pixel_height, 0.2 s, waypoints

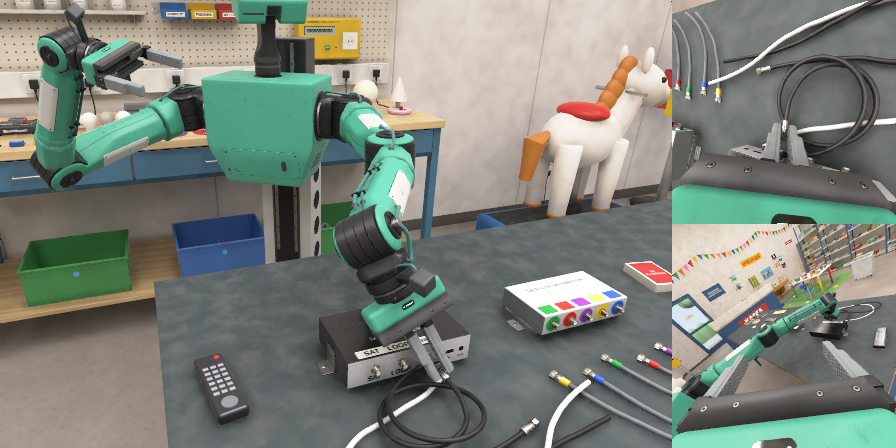R -331 114 956, 94 19 -29, -34 31 -89, 110. L 148 452 552, 49 84 -24, -85 41 -32, 11. Camera 492, 1 40 92, 100 -1 0

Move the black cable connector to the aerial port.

R157074378500500500500 L437365039500500500497
